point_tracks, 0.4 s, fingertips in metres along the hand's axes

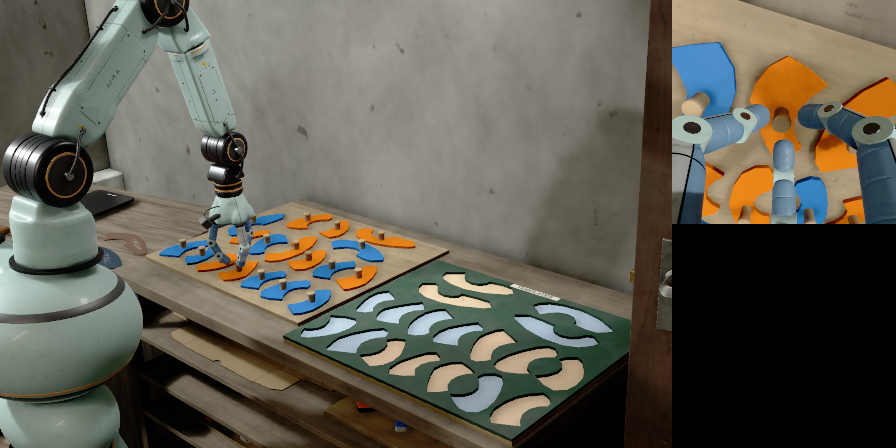R -217 74 1999, 6 93 36, -49 -29 82, 26, tips 0 -21 146, 18 10 146, -18 10 146. Base. Camera 817, -6 -93 -36
0: (229.8, 205.2, 1.956)
1: (239.8, 260.1, 1.980)
2: (231.4, 253.4, 2.018)
3 thumb: (0.000, -0.021, 0.146)
4 index: (0.018, 0.010, 0.146)
5 middle: (-0.018, 0.010, 0.146)
base: (0.000, 0.000, 0.000)

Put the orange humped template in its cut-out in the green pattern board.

0: (230.8, 209.2, 1.960)
1: (239.6, 262.9, 1.990)
2: (233.7, 258.2, 2.016)
3 thumb: (0.000, -0.014, 0.146)
4 index: (0.012, 0.007, 0.146)
5 middle: (-0.012, 0.007, 0.146)
